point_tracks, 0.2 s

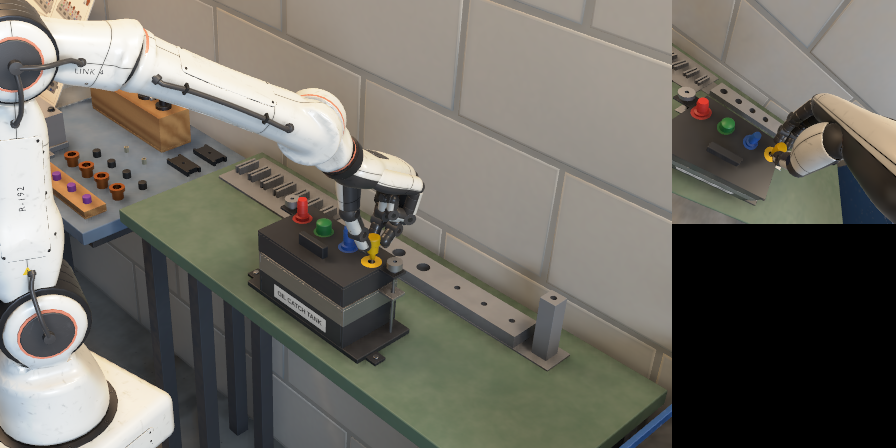R 57 20 1585, 2 82 57, 74 -40 55, 12, tips 21 50 177, 34 83 178, 9 83 178, -14 61 79, -31 60 72. Base. Camera 1059, 2 -84 -54
0: (371.0, 170.2, 1.517)
1: (363.8, 239.7, 1.577)
2: (378.5, 231.4, 1.594)
3: (0.021, 0.050, 0.177)
4: (0.034, 0.083, 0.178)
5: (0.009, 0.083, 0.178)
6: (-0.014, 0.061, 0.079)
7: (-0.031, 0.060, 0.072)
base: (0.000, 0.000, 0.000)

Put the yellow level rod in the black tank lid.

0: (370.0, 180.9, 1.527)
1: (365.8, 247.9, 1.590)
2: (375.0, 242.7, 1.601)
3: (0.023, 0.083, 0.164)
4: (0.031, 0.067, 0.172)
5: (0.008, 0.066, 0.170)
